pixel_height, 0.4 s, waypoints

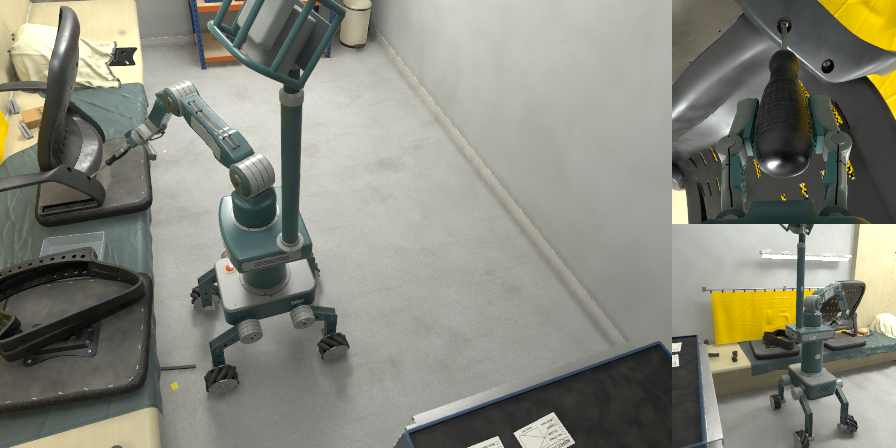R -771 1234 1385, -76 60 -26, -8 -48 -87, 31. Base. Camera 1569, 7 75 65, 100 -9 0

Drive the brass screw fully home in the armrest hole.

R119152335553458518469 B500500500
